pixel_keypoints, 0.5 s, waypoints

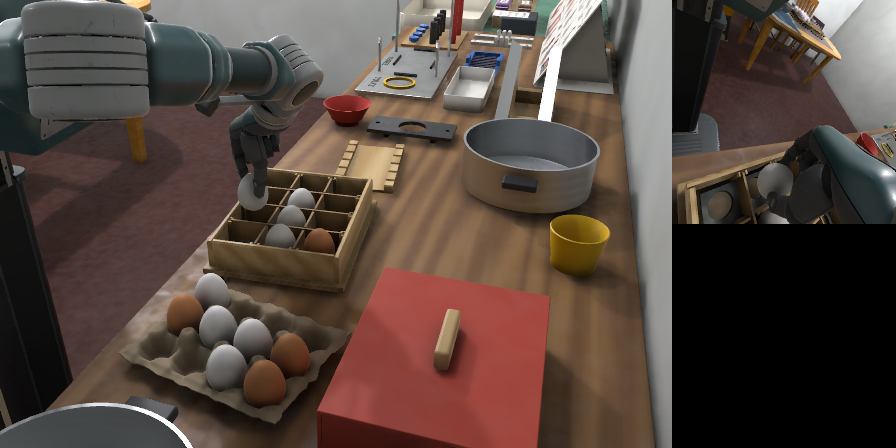R -125 -62 1022, 0 86 50, -49 -44 76, 20, tips 16 23 124, 16 71 125, 6 45 63, -10 42 56, -22 42 51. Base. Camera 566, 0 -86 -50

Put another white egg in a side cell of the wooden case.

R410351516420466521414456510t502522494i502479494m500500500r500500500l501500500 B500500500
